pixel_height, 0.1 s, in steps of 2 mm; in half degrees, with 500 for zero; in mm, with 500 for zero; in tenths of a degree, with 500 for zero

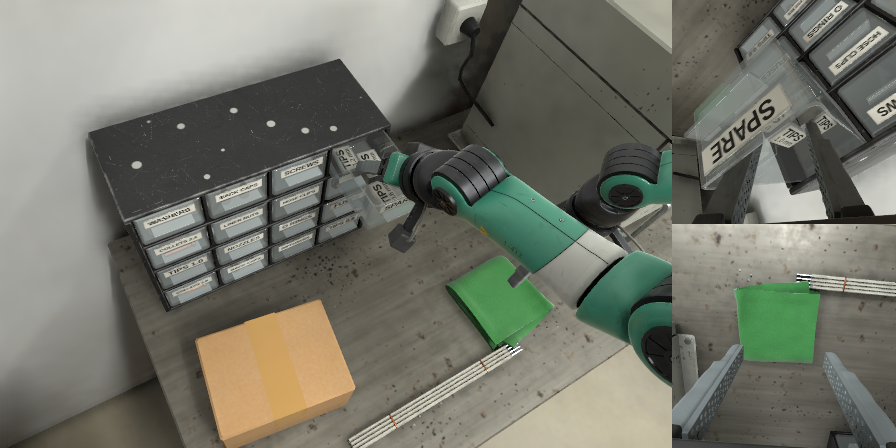R 396 671 358, 0 100 0, -87 0 -49, 80. L 128 582 459, -23 75 62, -94 -33 5, 42. Base. Camera 1692, 9 84 53, 99 -11 0

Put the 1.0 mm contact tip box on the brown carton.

R536267511 L375173553509483486501 B500500500
